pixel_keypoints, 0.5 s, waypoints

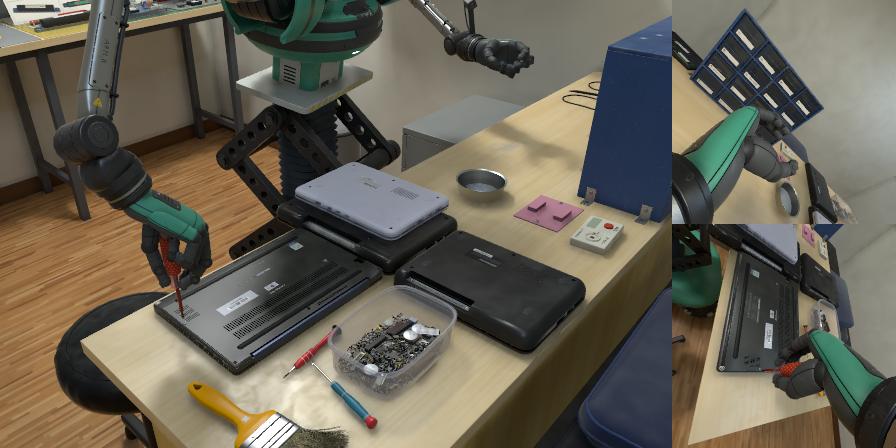R -219 73 826, -10 93 36, 94 -3 33, 10, tips 16 33 124, 24 59 126, 6 56 125, -10 43 56, -22 42 51. L 373 -357 1317, -19 52 -83, -98 -5 20, 42, tips 15 -18 124, 23 -75 126, 6 -75 125, -10 -40 66, -21 -39 60. Base. Camera 584, -2 -86 -51

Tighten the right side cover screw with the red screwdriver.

R331450512336580499347572507t501515495i498489496m500497498r500500500l500500500 L667232500653255501685255500t500500500i500500500m500500500r500500500l500500500 B500500500
